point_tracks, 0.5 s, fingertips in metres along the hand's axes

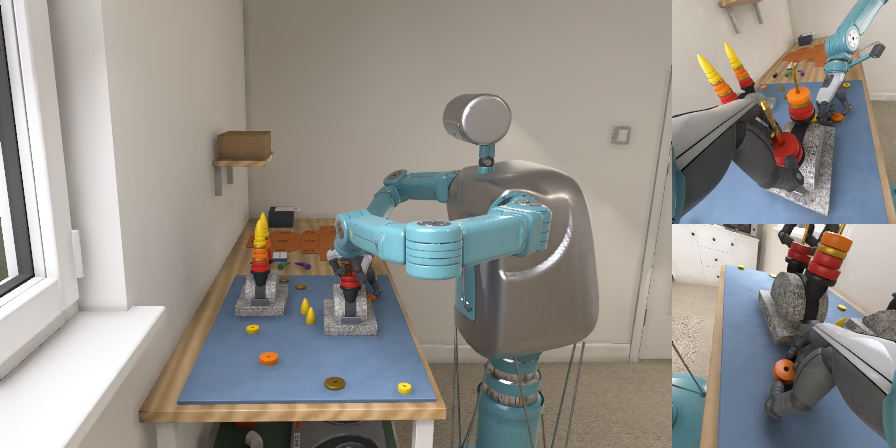R 100 222 1518, 32 95 -4, -61 17 -77, 27, tips 16 18 106, 16 76 108, 6 44 74. L 39 138 1310, 31 82 49, 68 17 -71, 23, tips 17 -20 106, 17 -73 107, 6 -44 66. Base. Camera 573, 1 -97 -23
0: (356.5, 260.9, 1.523)
1: (374.6, 298.3, 1.536)
2: (365.4, 303.0, 1.500)
3 thumb: (0.016, 0.018, 0.106)
4 index: (0.016, 0.076, 0.108)
5 middle: (0.006, 0.044, 0.074)
10: (335.9, 240.1, 1.251)
11: (357.0, 281.1, 1.295)
12: (344.7, 276.8, 1.326)
13 thumb: (0.017, -0.020, 0.106)
14 index: (0.017, -0.073, 0.107)
15 middle: (0.006, -0.044, 0.066)
base: (0.000, 0.000, 0.000)

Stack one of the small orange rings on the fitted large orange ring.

0: (356.1, 261.4, 1.523)
1: (373.8, 299.0, 1.534)
2: (366.2, 303.0, 1.503)
3 thumb: (0.017, 0.023, 0.106)
4 index: (0.017, 0.071, 0.108)
10: (336.0, 240.6, 1.252)
11: (357.0, 281.5, 1.295)
12: (344.6, 277.2, 1.326)
13 thumb: (0.017, -0.019, 0.106)
14 index: (0.017, -0.074, 0.107)
